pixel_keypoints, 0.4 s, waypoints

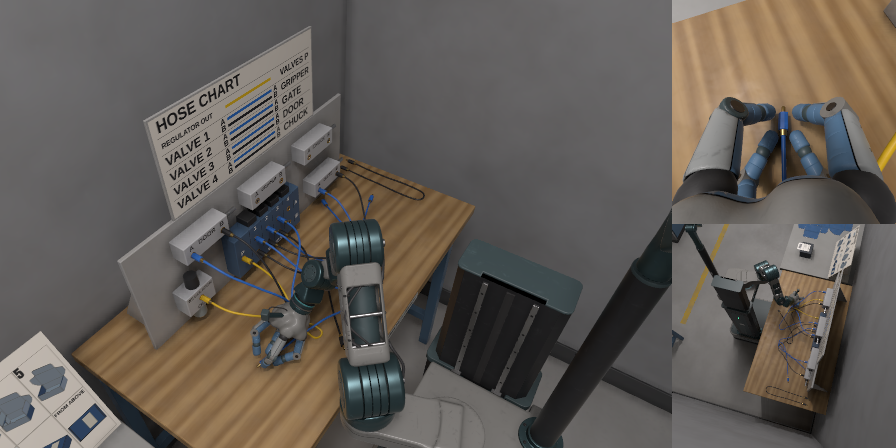R -172 333 1275, -52 81 28, 5 -30 95, 34, tips 0 -28 158, 28 0 157, 0 25 156, -25 0 156. Base. Camera 1146, 1 -73 -69

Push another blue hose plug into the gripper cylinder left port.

R455643502431700515433692490t500520492i472500488m500476489r524500489 B500500500
